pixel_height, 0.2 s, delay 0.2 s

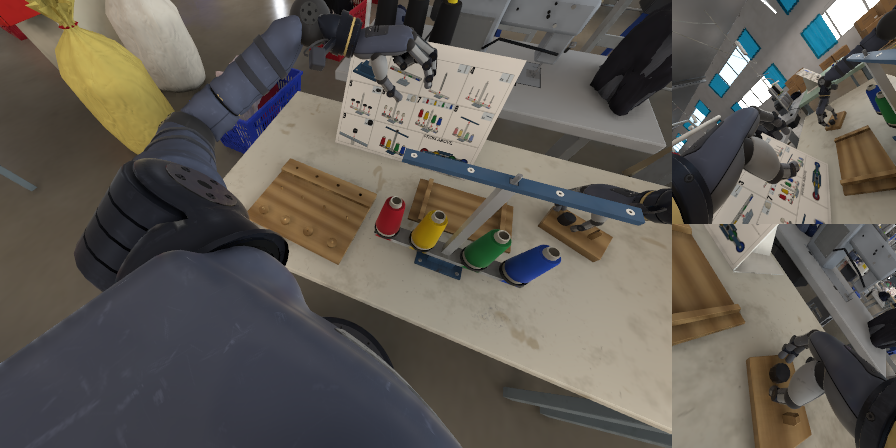R 592 521 320, 0 100 0, -10 0 99, 46, tips 15 16 124, 24 77 125, 7 78 125, -10 40 66, -22 39 60. L 152 281 476, 60 79 -8, -78 61 13, 44, tips 15 -17 125, 24 -77 125, 6 -76 125, -10 -40 66, -22 -39 60. Base. Head 44 60. Camera 559, 0 87 50, 100 0 0

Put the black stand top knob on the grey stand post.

R568216038500500500491t500505500i500495500m500496500r500500500l501500499 L411087278500500500501t500500500i500500500r500500500l500500500 B500500500 E499500
